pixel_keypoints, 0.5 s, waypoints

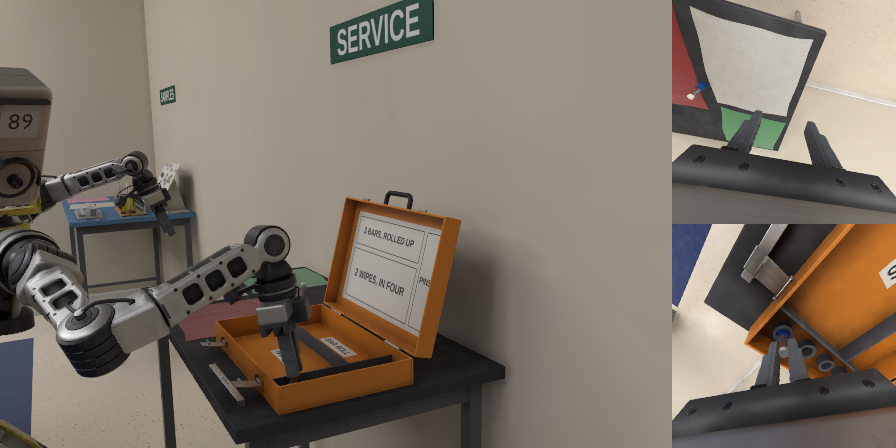R -69 235 1018, 20 97 13, 16 -16 97, 12. L -481 16 1777, 36 88 30, -43 -13 89, 60. Base. Camera 450, -3 -99 -16

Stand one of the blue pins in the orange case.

R442608500454721493460705507 L314451500
